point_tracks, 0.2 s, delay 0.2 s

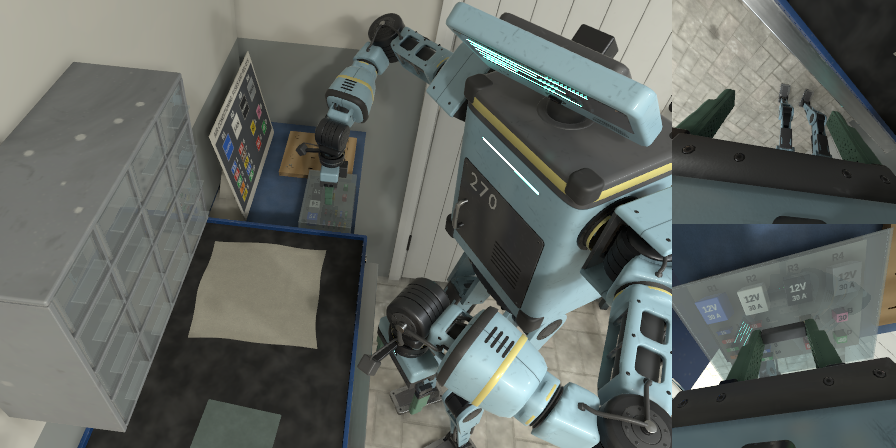R -18 -87 1494, -4 68 73, 11 -73 68, 49. L 109 265 920, -5 68 73, -41 -68 61, 110. Base. Camera 1098, 5 -68 -73
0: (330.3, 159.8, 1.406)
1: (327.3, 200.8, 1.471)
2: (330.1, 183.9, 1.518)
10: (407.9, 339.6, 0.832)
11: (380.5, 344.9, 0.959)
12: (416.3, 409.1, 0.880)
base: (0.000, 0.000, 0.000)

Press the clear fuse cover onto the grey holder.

0: (329.9, 163.7, 1.419)
1: (327.3, 203.2, 1.486)
2: (329.6, 188.8, 1.527)
10: (407.7, 339.6, 0.832)
11: (380.4, 344.8, 0.960)
12: (416.2, 409.0, 0.880)
